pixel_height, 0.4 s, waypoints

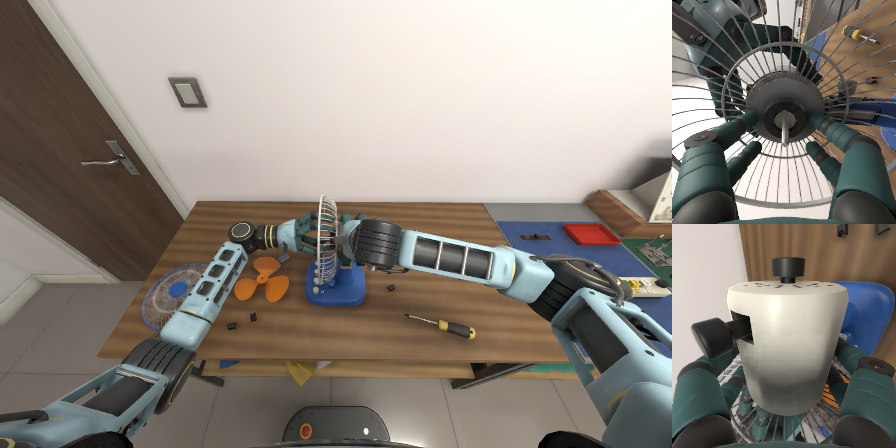R 35 445 363, -14 75 65, -1 66 -76, 81, tips 19 -46 131, 19 51 131, -19 51 131, -19 -47 131. L -16 452 384, 100 1 7, 0 100 -7, 52, tips 18 34 131, 19 -34 131, -19 -33 131, -19 33 131. Base. Head 0 47. Camera 681, 0 73 68, 100 0 0

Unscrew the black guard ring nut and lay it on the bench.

R349237238500500499486t500539493i499439482m499439483r499557482 L329232244620500498499t500500500i500500500m500500500r500500500 B501501500
